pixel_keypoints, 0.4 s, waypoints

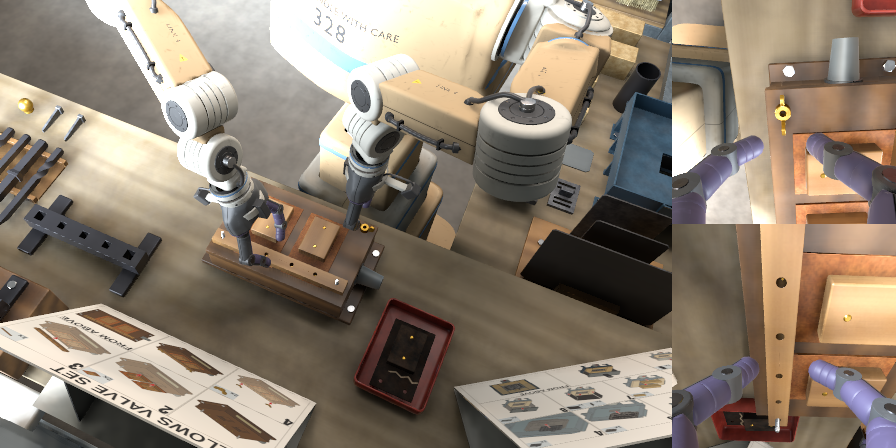R -108 39 968, 27 58 77, 40 -80 45, 36, tips 0 -26 146, 0 26 146. L 43 -20 995, -4 49 87, -41 79 -46, 31, tips 0 25 146, 0 -23 147. Base. Camera 984, 4 -49 -87

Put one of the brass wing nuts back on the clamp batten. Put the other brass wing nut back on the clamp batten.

R407427510417512515434470517t500500500i500500500 L529423500519494503528468498t500496500i500503500 B500500500
